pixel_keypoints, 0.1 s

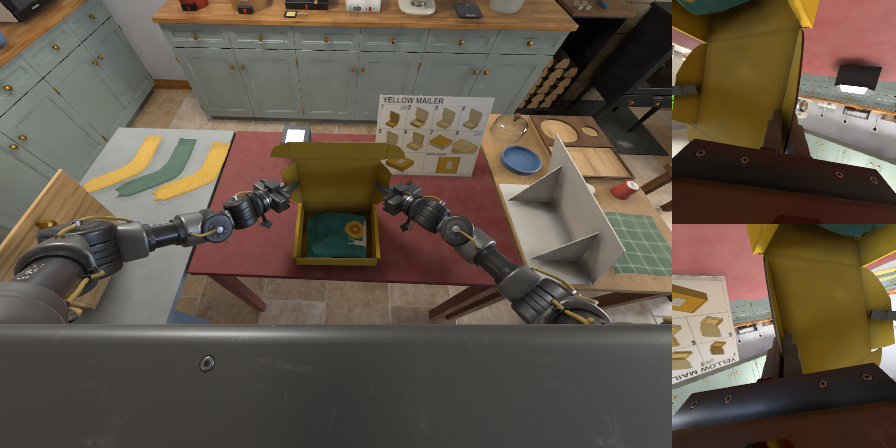R 143 -124 808, -55 -50 67, -81 50 -29, 3. L -137 -130 810, 58 -48 66, -79 -53 31, 8. Base. Head 0 60. Camera 825, 0 -50 -87

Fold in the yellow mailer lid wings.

R566471494546440500538446498 L433465492455439496459442501 B500500500 E500500
